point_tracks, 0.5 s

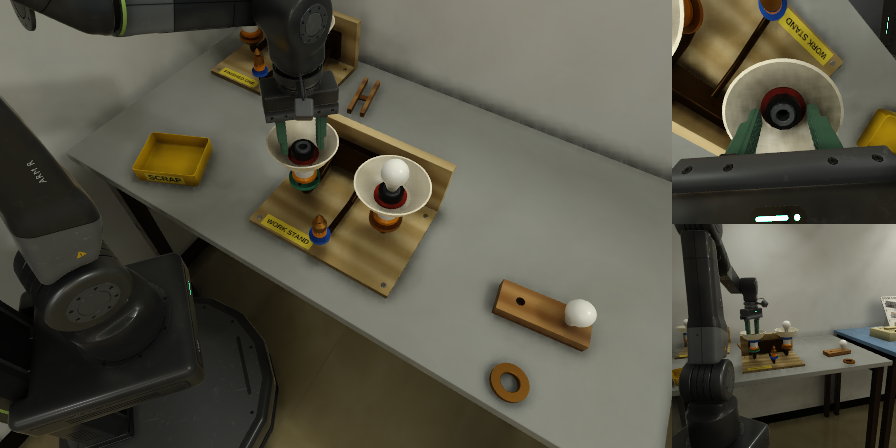R -57 -136 695, -3 56 83, -97 18 -15, 50. Camera 661, 2 -56 -83
0: (297.6, 82.3, 0.596)
1: (321.4, 139.4, 0.700)
2: (280.5, 145.4, 0.690)

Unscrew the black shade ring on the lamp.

0: (297.5, 84.7, 0.599)
1: (314.4, 142.2, 0.702)
2: (287.6, 146.3, 0.695)
